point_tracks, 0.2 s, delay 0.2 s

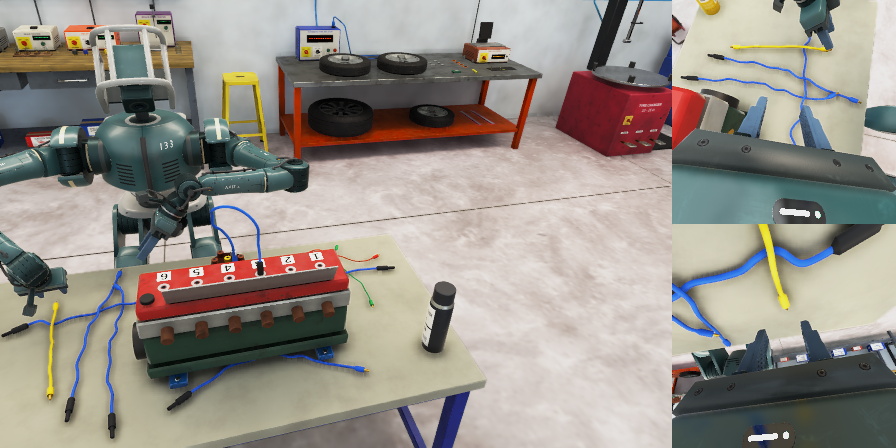R -782 186 1281, -24 39 89, -93 16 -33, 46. L -506 71 1220, -59 80 9, -33 -35 88, 46. Base. Camera 954, 5 -84 -54
0: (37.3, 277.7, 1.174)
1: (64.9, 287.9, 1.291)
2: (37.8, 292.9, 1.270)
10: (167.7, 213.6, 1.208)
11: (142.6, 245.3, 1.249)
12: (141.6, 255.3, 1.190)
base: (0.000, 0.000, 0.000)

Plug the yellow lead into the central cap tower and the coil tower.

0: (37.7, 281.9, 1.180)
1: (65.0, 291.3, 1.298)
2: (38.0, 296.3, 1.276)
10: (159.1, 213.7, 1.211)
11: (135.2, 244.7, 1.255)
12: (131.7, 254.5, 1.195)
